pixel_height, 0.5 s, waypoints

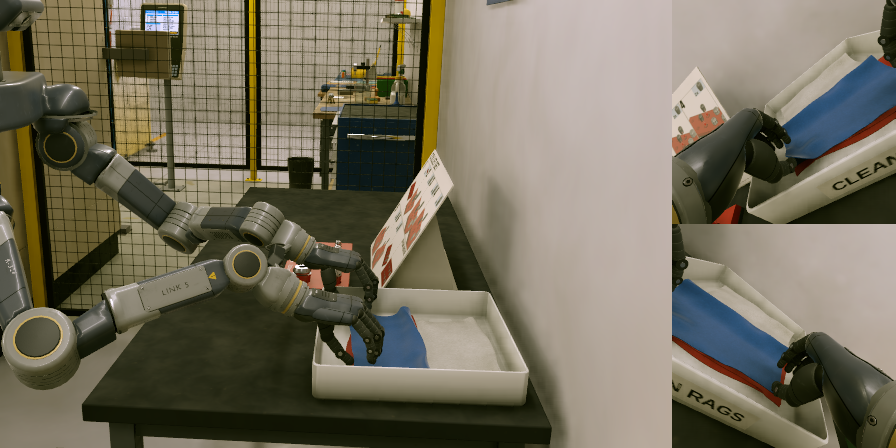R 50 507 1031, 39 92 0, 92 -39 0, 22, tips 15 28 124, 21 65 125, 4 65 125, -13 66 122, -28 68 110. L 54 507 1241, 39 92 -2, -92 39 5, 23, tips 15 -28 124, 21 -66 126, 4 -66 125, -13 -66 122, -27 -68 109. Base. Camera 554, 1 27 96, 100 -2 0

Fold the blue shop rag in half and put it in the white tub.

R357353047500500500499t500500500i500500500m500500500r500500500l500500500 L356304046500500500501t500500500i500500500m500499500r500499500l500500500 B500500500
